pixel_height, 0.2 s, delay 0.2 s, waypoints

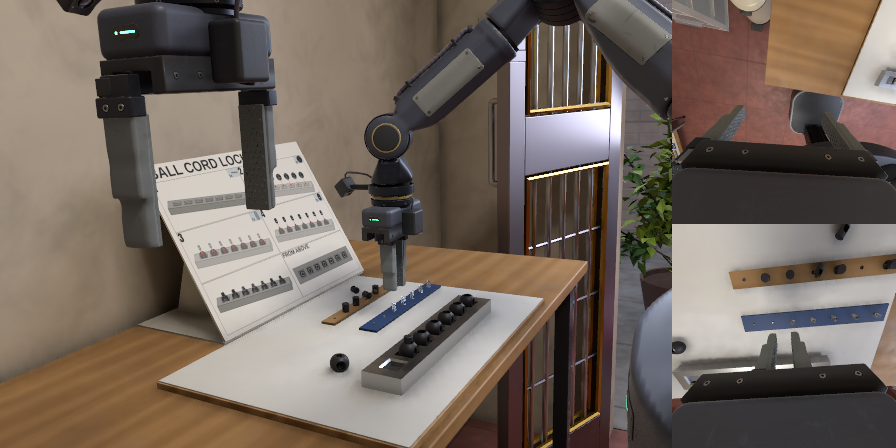R 76 297 985, 0 100 -1, 53 1 85, 19. L -86 71 418, 0 100 0, 45 0 89, 110. Camera 369, -1 20 98, 100 5 0

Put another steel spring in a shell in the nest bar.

R393284058501500500500 L207206298
